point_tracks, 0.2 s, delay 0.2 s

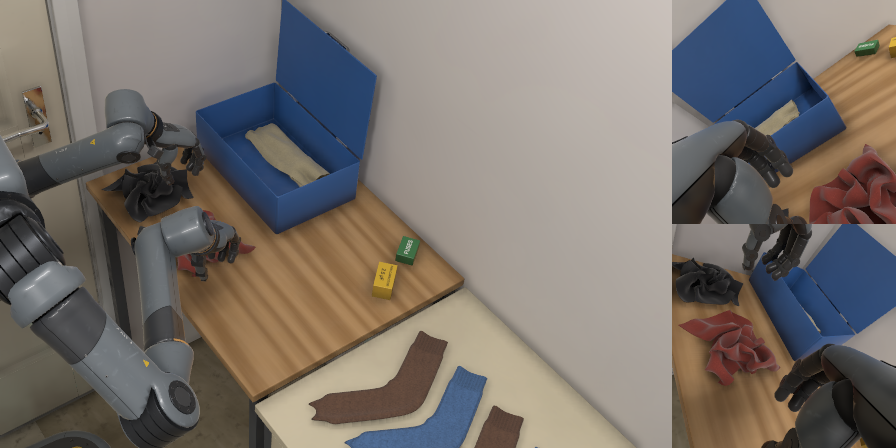R -243 77 1750, -6 71 70, 32 -65 69, 40, tips 16 18 123, 26 75 125, 6 75 124, -15 75 121. L -318 -105 1867, -7 72 69, -74 43 -52, 40, tips 17 -19 123, 26 -75 124, 6 -75 125, -15 -76 121. Base. Camera 2242, 7 -71 -70
0: (206.4, 218.2, 1.666)
1: (202.4, 273.6, 1.729)
2: (215.3, 252.4, 1.770)
3: (0.016, 0.018, 0.123)
4: (0.026, 0.075, 0.125)
5: (0.006, 0.075, 0.124)
6: (-0.015, 0.075, 0.121)
10: (177.8, 125.9, 1.784)
11: (168.3, 177.9, 1.852)
12: (192.4, 166.2, 1.883)
13: (0.017, -0.019, 0.123)
14: (0.026, -0.075, 0.124)
15: (0.006, -0.075, 0.125)
16: (-0.015, -0.076, 0.121)
base: (0.000, 0.000, 0.000)

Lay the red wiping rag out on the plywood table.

0: (200.8, 220.0, 1.712)
1: (194.9, 273.2, 1.776)
2: (211.5, 254.1, 1.815)
3: (0.016, 0.019, 0.123)
5: (0.006, 0.076, 0.125)
10: (177.8, 125.9, 1.784)
11: (168.3, 177.9, 1.852)
12: (192.5, 166.2, 1.883)
13: (0.017, -0.018, 0.123)
15: (0.006, -0.075, 0.124)
16: (-0.015, -0.075, 0.121)
